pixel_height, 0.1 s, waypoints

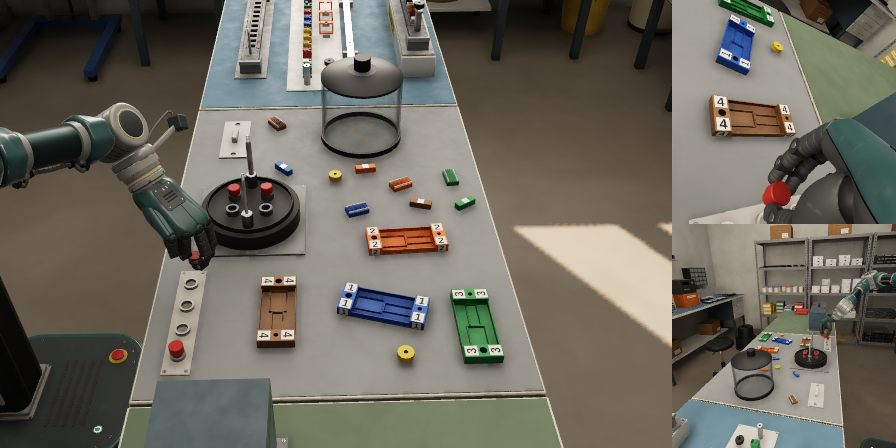R -226 741 802, 1 100 -1, 81 -1 -59, 14, tips 15 32 124, 24 61 126, 6 60 125, -10 41 57, -22 41 52. Base. Camera 832, 0 65 76, 100 0 0

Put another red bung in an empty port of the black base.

R201240090500535500486t501517494i498490497m500492496r500501499l500500500 B500500500
